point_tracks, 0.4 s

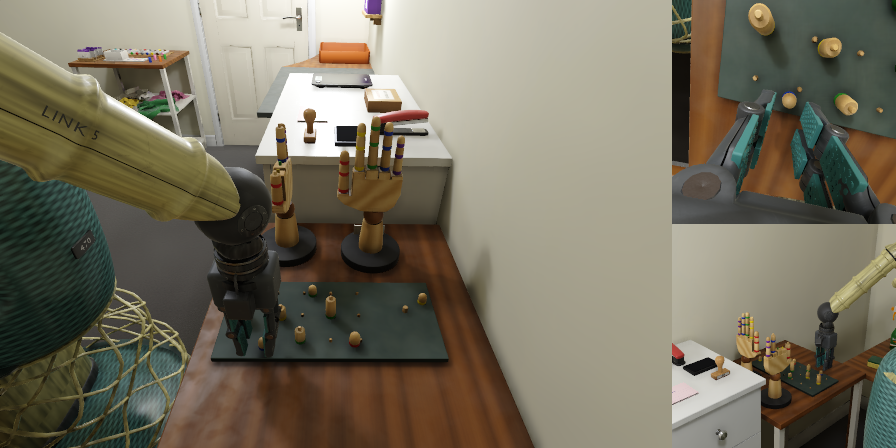R -119 167 523, -1 81 58, 100 3 -1, 28. Base. Camera 506, 2 -81 -58
0: (245.2, 276.3, 0.453)
1: (240.1, 333.3, 0.524)
2: (272.1, 334.3, 0.523)
base: (0.000, 0.000, 0.000)

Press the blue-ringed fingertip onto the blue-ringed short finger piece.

0: (247.3, 286.3, 0.463)
1: (242.0, 340.9, 0.534)
2: (273.4, 341.9, 0.533)
